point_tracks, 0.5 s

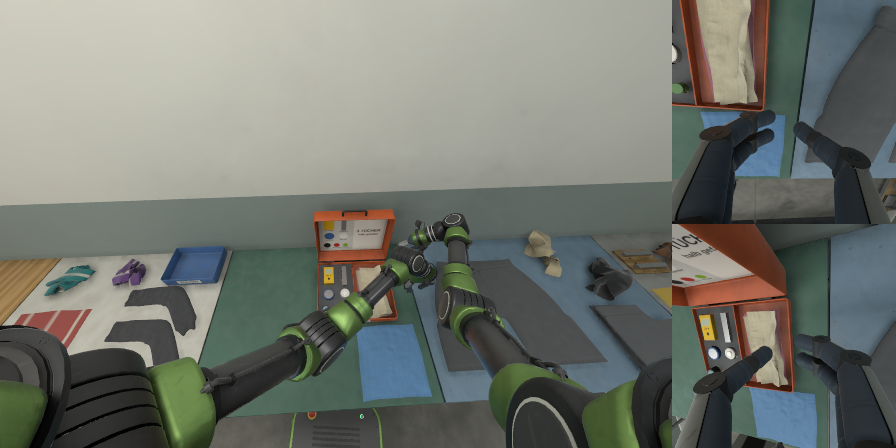R 298 116 958, -26 52 82, 97 13 23, 24, tips 0 -21 145, 12 20 147, -12 20 147. L 302 238 848, 7 61 79, 100 -8 -3, 20, tips 0 19 146, 12 -18 147, -12 -18 146. Base. Camera 1022, 0 -67 -75
0: (420.6, 237.1, 0.860)
1: (399.9, 249.6, 0.953)
2: (409.2, 250.6, 0.963)
3: (0.000, -0.021, 0.145)
4: (0.012, 0.020, 0.147)
5: (-0.012, 0.020, 0.147)
10: (422.0, 272.0, 0.754)
11: (419.9, 285.5, 0.848)
12: (409.3, 286.3, 0.849)
13: (0.000, 0.019, 0.146)
14: (0.012, -0.018, 0.147)
15: (-0.012, -0.018, 0.146)
base: (0.000, 0.000, 0.000)

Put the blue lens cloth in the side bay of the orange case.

0: (411.5, 249.3, 0.862)
1: (392.1, 264.4, 0.948)
2: (407.6, 265.0, 0.958)
3: (0.000, -0.034, 0.145)
4: (0.012, 0.033, 0.147)
5: (-0.012, 0.033, 0.146)
10: (416.1, 290.1, 0.751)
11: (419.4, 302.4, 0.842)
12: (400.9, 304.0, 0.844)
13: (0.000, 0.034, 0.146)
14: (0.012, -0.033, 0.147)
15: (-0.012, -0.033, 0.146)
